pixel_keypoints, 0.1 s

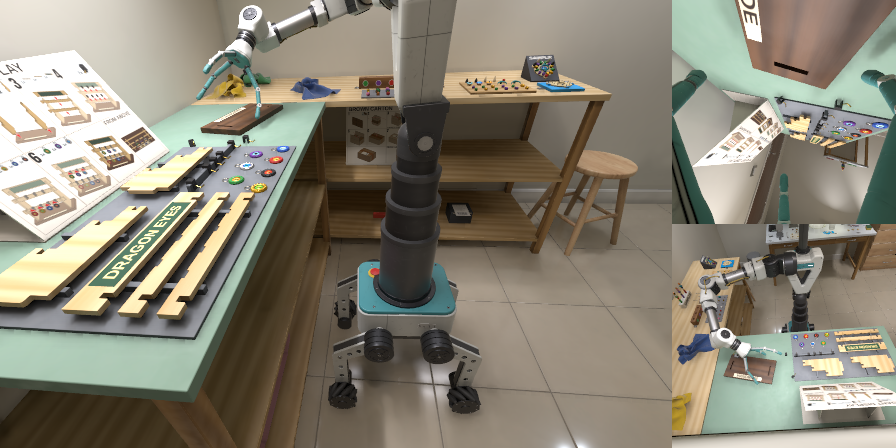R -361 -386 961, -32 93 -17, 83 19 -53, 175, tips 0 -119 185, 103 59 184, -103 59 184. Base. Camera 1143, -5 -82 -58

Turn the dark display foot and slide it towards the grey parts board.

R401257518377314545421317574t500500500i500500500m500500500 B500500500
